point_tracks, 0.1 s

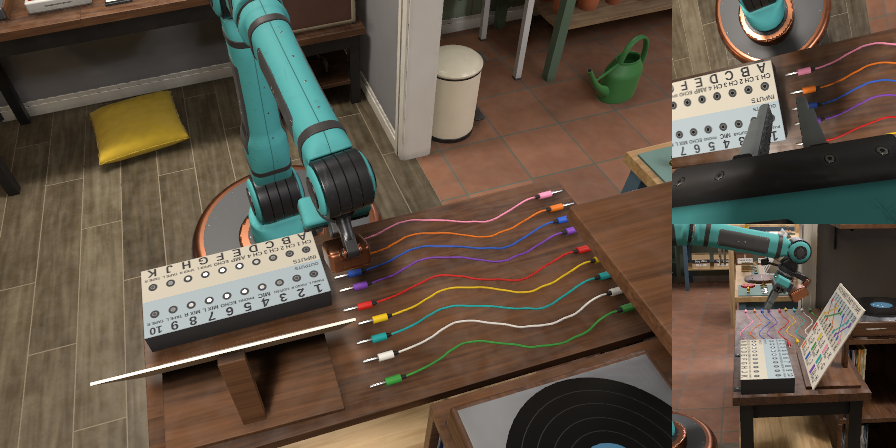R -12 -2 1019, -9 25 96, 96 -25 15, 29. Camera 1726, -6 -67 -74
0: (334.0, 203.1, 0.903)
1: (315.4, 225.3, 1.015)
2: (341.4, 218.7, 1.022)

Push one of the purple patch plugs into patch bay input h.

0: (352.8, 208.5, 0.914)
1: (325.5, 233.8, 1.019)
2: (348.4, 222.4, 1.034)
